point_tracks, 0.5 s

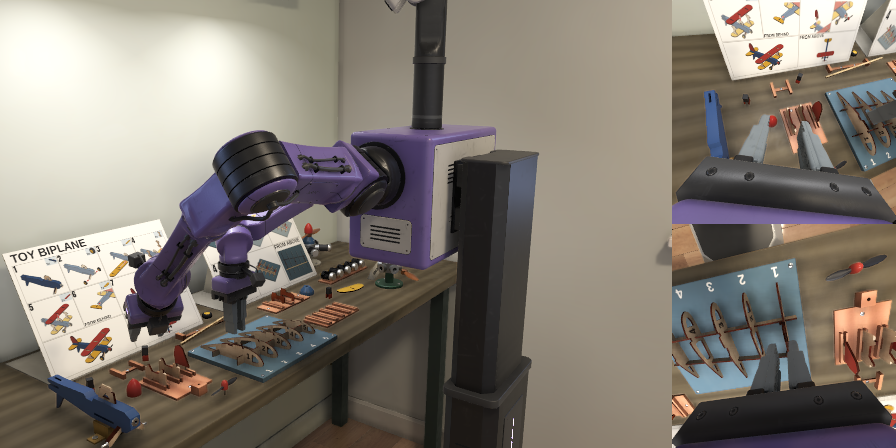R -228 231 1387, -1 97 22, -57 18 -80, 16. L -369 207 1192, -37 55 75, 86 -11 50, 40. Base. Camera 628, 1 -97 -22
0: (233.0, 274.5, 1.360)
1: (239.9, 322.6, 1.401)
2: (228.9, 327.5, 1.372)
10: (154.4, 301.1, 1.102)
11: (161.1, 326.3, 1.207)
12: (129.6, 332.3, 1.176)
base: (0.000, 0.000, 0.000)

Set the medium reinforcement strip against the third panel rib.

0: (249.3, 251.4, 1.468)
1: (255.7, 296.8, 1.508)
2: (245.3, 300.7, 1.481)
10: (154.5, 301.0, 1.102)
11: (161.2, 326.2, 1.207)
12: (129.7, 332.3, 1.176)
